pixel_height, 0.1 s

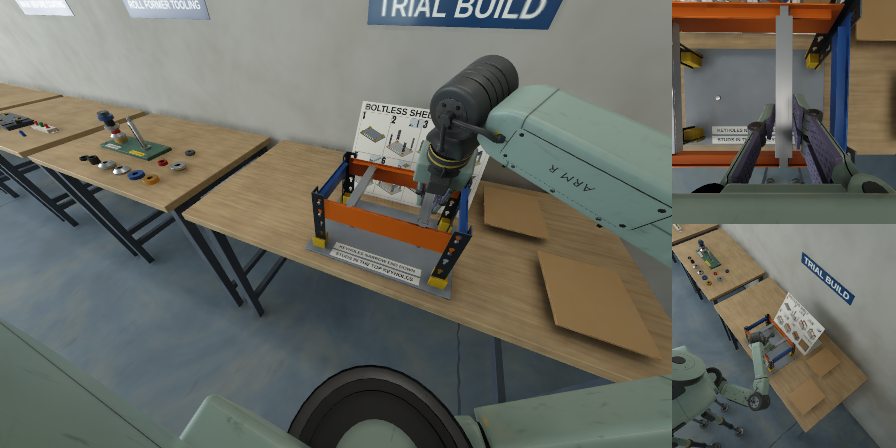R 203 307 385, 17 91 37, 92 -1 -40, 21. Base. Head 23 45. Camera 501, 0 70 71, 100 0 0

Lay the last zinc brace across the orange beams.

R427202185504500498480 E499500
